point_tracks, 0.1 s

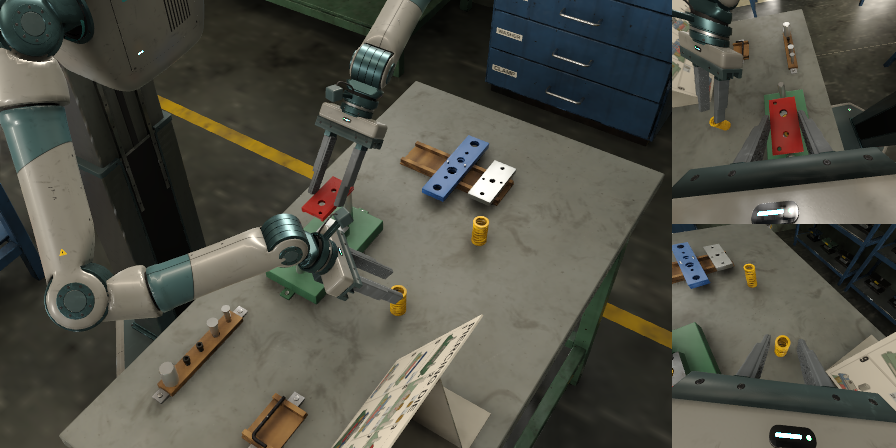R 99 113 1417, 71 33 62, 25 71 -66, 50. L -17 -58 1486, -33 91 24, -81 -40 43, 52. Base. Camera 1214, -6 -67 -74
0: (342.8, 264.5, 1.342)
1: (382.8, 269.6, 1.440)
2: (393.9, 298.0, 1.393)
10: (346.6, 135.3, 1.457)
11: (311.6, 186.1, 1.501)
12: (341.1, 200.3, 1.470)
base: (0.000, 0.000, 0.000)

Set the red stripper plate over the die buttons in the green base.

0: (342.8, 264.3, 1.342)
1: (382.7, 269.4, 1.440)
2: (393.9, 297.9, 1.393)
10: (341.4, 159.5, 1.483)
11: (309.3, 209.9, 1.524)
12: (333.8, 222.0, 1.498)
